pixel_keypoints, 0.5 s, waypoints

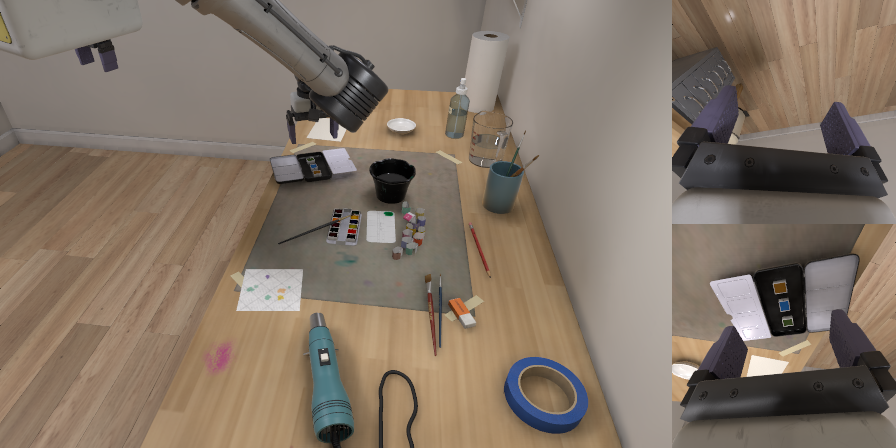R -57 -224 1141, 0 79 61, -96 17 -21, 93. L -645 -439 1247, 0 79 61, -84 -33 43, 94. Base. Camera 635, 0 -79 -61

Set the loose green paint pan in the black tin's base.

done
